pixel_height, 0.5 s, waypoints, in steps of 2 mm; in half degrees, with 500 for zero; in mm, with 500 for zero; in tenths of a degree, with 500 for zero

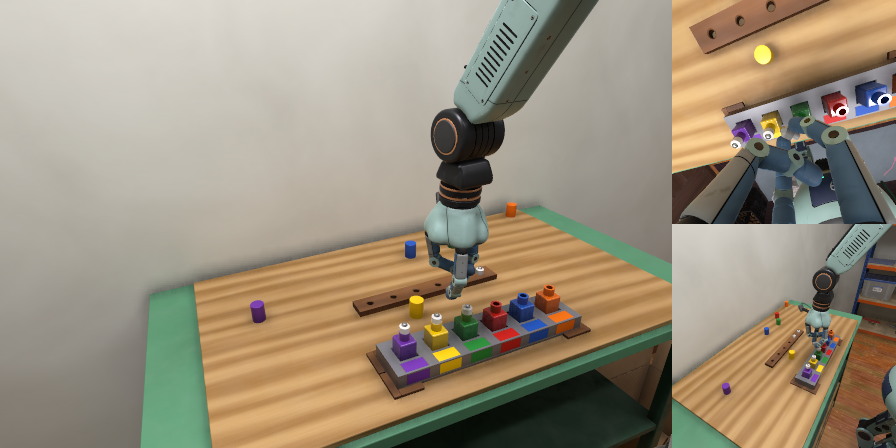R 162 393 592, -4 100 3, 87 5 -48, 24, tips 0 29 102, 14 7 148, -13 7 147. Base. Camera 1376, -3 42 91, 100 6 0

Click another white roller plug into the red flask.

R357290482500447501485t500499500i489498495m511499495 B500500500
